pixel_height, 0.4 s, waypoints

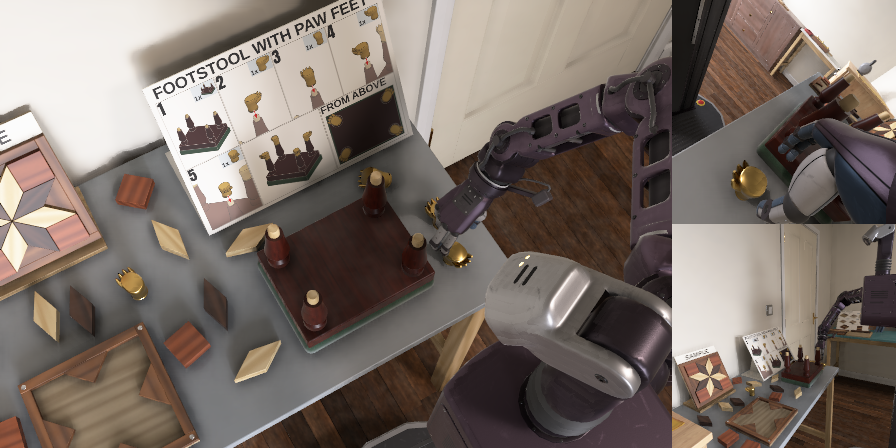R 190 1223 539, 0 100 0, -79 0 -62, 54, tips 12 6 104, 20 73 105, 5 72 105, -8 34 56, -18 33 50. Base. Camera 1314, -1 91 42, 100 1 0

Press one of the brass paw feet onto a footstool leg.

R458241083500492500500t500500500i500500500m500500500l500500499 B500500500
